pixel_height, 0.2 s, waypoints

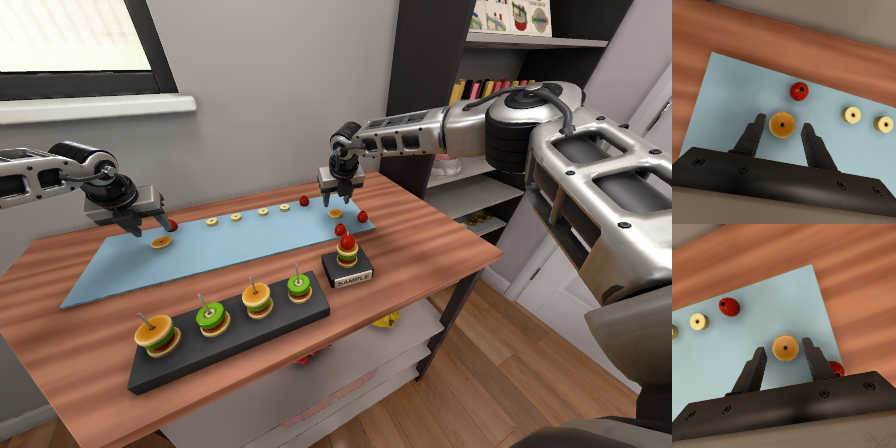R 1 327 559, -12 91 39, 95 0 30, 50. L -441 327 428, -17 91 38, 91 0 42, 50. Base. Camera 388, 0 59 81, 100 0 0

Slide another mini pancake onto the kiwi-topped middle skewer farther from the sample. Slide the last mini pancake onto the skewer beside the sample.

R335203049501501500500 L154231049 B500500500
